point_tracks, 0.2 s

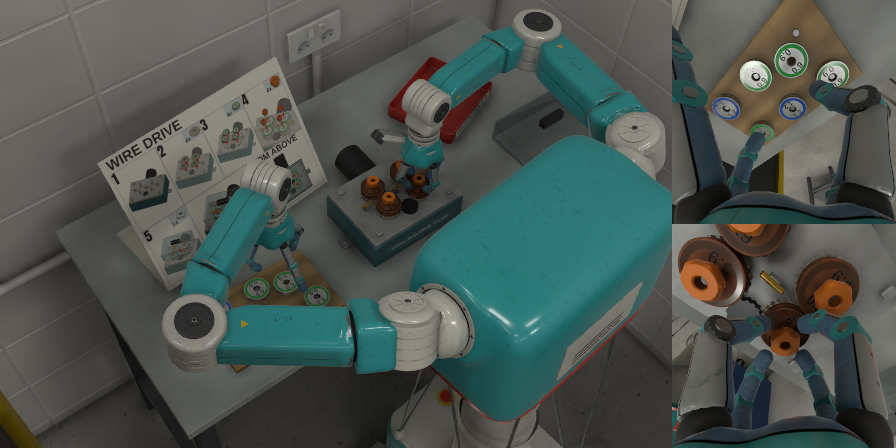R 167 -90 1724, 1 60 80, 84 -44 32, 36, tips 0 -24 123, 25 0 123, 0 25 123, -24 0 123. L -113 59 1590, 1 59 80, 81 -48 34, 60, tips 0 37 124, 93 0 111, 0 -36 123, -92 0 112. Base. Camera 1453, -1 -60 -80
0: (422.2, 137.4, 1.628)
1: (406.7, 184.0, 1.715)
2: (429.2, 172.2, 1.733)
3: (0.000, -0.024, 0.123)
4: (0.025, 0.000, 0.123)
5: (0.000, 0.025, 0.123)
6: (-0.024, 0.000, 0.123)
10: (269.3, 216.1, 1.493)
11: (291.9, 244.5, 1.603)
12: (255.8, 265.8, 1.576)
13: (0.000, 0.037, 0.124)
14: (0.093, 0.000, 0.111)
15: (0.000, -0.036, 0.123)
16: (-0.092, 0.000, 0.112)
base: (0.000, 0.000, 0.000)

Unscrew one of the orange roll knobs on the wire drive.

0: (422.4, 136.8, 1.628)
1: (404.2, 178.3, 1.723)
2: (432.1, 176.8, 1.725)
3: (0.000, -0.025, 0.123)
6: (-0.025, 0.000, 0.123)
10: (269.3, 216.1, 1.493)
11: (292.0, 244.4, 1.603)
12: (255.8, 265.8, 1.576)
14: (0.096, 0.000, 0.108)
15: (0.000, -0.037, 0.123)
16: (-0.096, 0.000, 0.108)
